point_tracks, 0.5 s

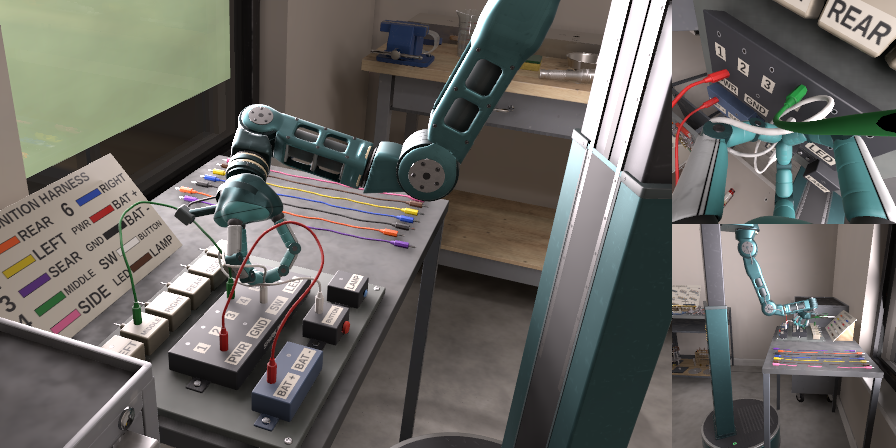R -106 88 968, 19 98 -3, 44 -6 90, 3, tips 0 -11 136, 6 3 135, -10 6 136. Base. Camera 1397, 6 -89 -46
0: (246.1, 202.3, 0.971)
1: (257.0, 285.3, 0.958)
2: (265.6, 283.1, 0.978)
3: (0.000, -0.011, 0.136)
4: (0.006, 0.003, 0.135)
5: (-0.010, 0.006, 0.136)
base: (0.000, 0.000, 0.000)

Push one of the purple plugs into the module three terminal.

0: (241.8, 169.7, 0.961)
1: (250.6, 253.6, 0.942)
2: (263.3, 251.3, 0.973)
3: (0.000, -0.015, 0.136)
4: (0.013, 0.007, 0.137)
5: (-0.014, 0.008, 0.137)
